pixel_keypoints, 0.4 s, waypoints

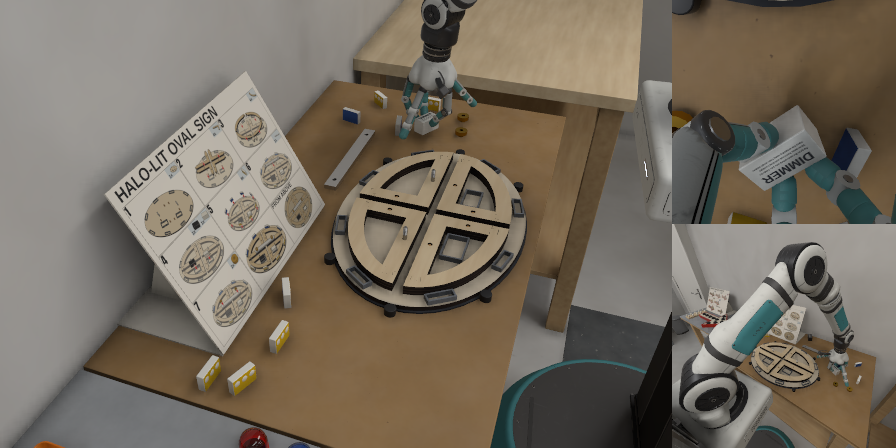R 205 -242 1543, -5 76 65, -65 -52 56, 28, tips 0 -20 146, 113 -36 129, 13 19 148, -14 19 148, -113 -36 129. Base. Camera 786, -1 -80 -60

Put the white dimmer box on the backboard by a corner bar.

R610272442609353448595344441t500513493i500500500m495491496r504491496l500500500 B500500500
